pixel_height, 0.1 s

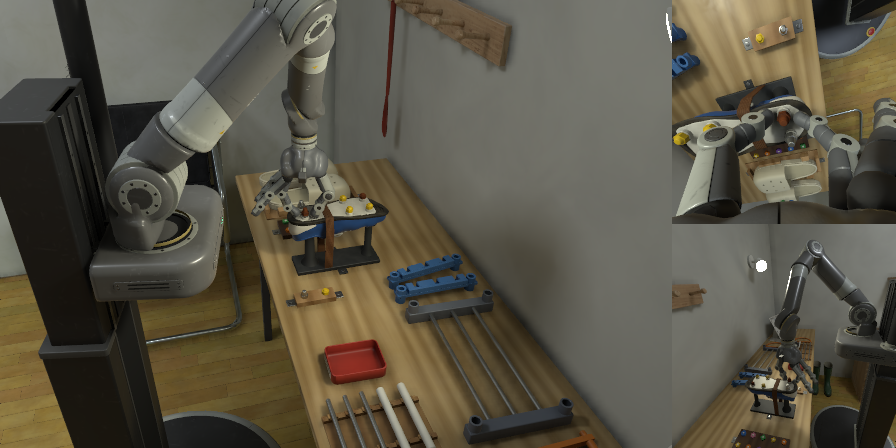R -64 744 1225, 0 100 0, -100 0 5, 26, tips 0 -26 176, 30 117 163, 0 23 178, -30 119 162. Base. Camera 937, 1 54 84, 100 -2 0

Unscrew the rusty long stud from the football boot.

R304208193500549500501t500501500i500507494m500500500r500505496 B500500500
